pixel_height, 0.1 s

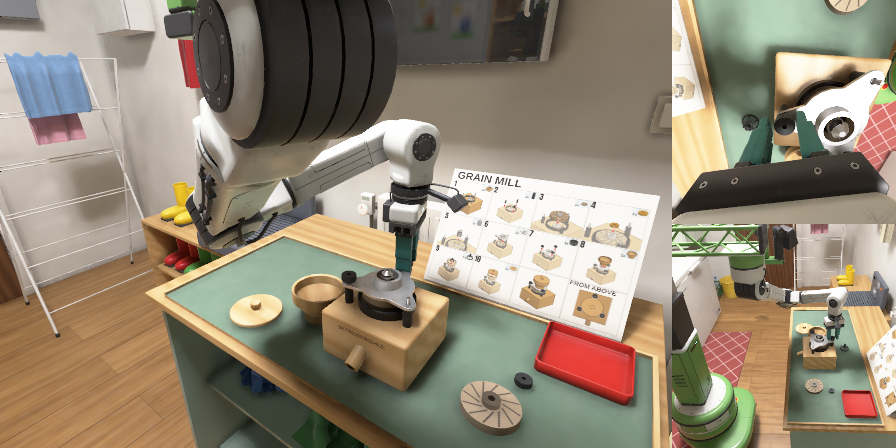R 128 345 643, 0 100 0, -40 0 -92, 35. Camera 516, -1 38 92, 100 3 0

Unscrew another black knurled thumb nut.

R405258171500508500500
